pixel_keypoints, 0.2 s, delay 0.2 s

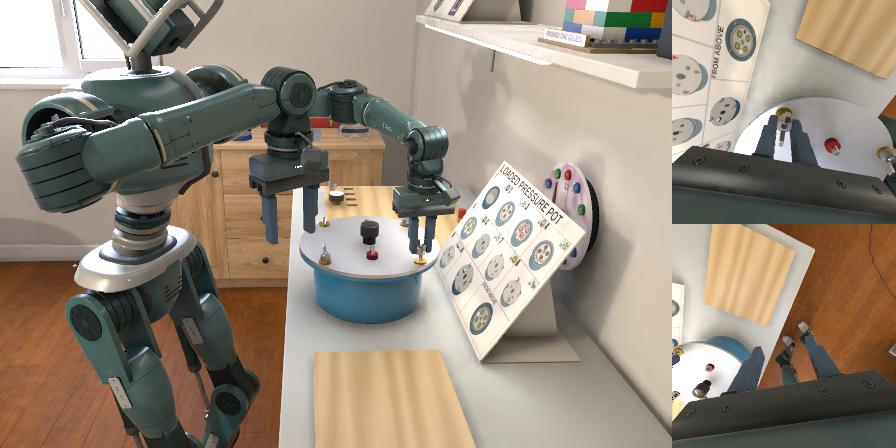R -69 9 849, -1 92 39, -79 23 -57, 58. L 168 44 1105, 0 92 39, -98 7 -17, 19. Base. Camera 635, 1 -92 -39

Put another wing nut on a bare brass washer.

R454394499476499500434517500 L587455504578540505587538502 B500500500
